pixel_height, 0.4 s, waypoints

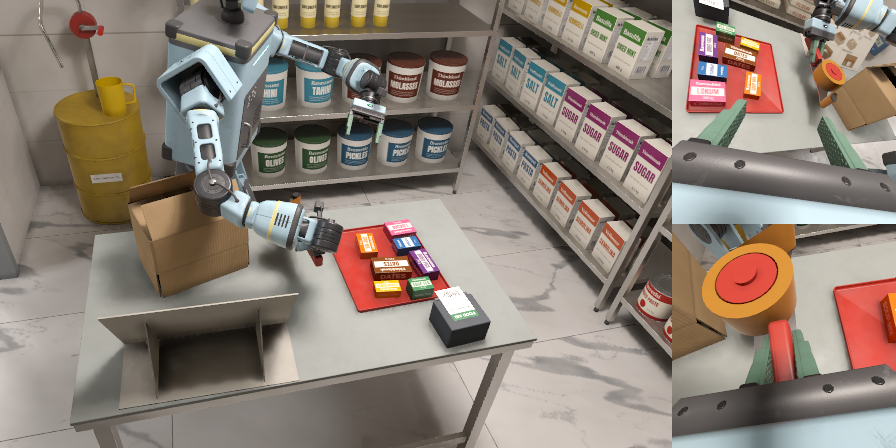R -24 989 1186, -27 66 70, 93 -2 38, 22. L 140 840 1545, -16 54 -83, -97 -23 3, 88. Base. Camera 1124, 4 61 79, 100 -6 0

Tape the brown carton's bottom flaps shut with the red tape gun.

R324213234495485463478 L380133332516468474522 B500500500
